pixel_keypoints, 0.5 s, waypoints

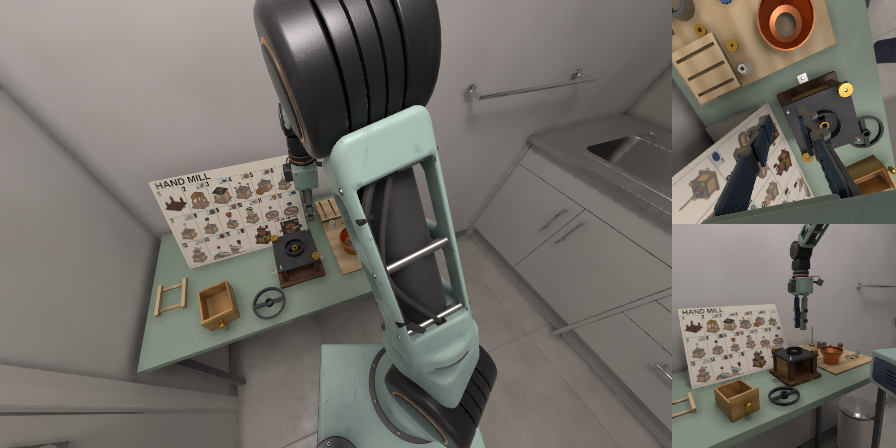R -81 -43 684, 0 64 77, 20 75 -63, 36. Base. Camera 690, 0 -64 -77

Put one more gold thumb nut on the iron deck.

R506403567498446547513457569 B500500500
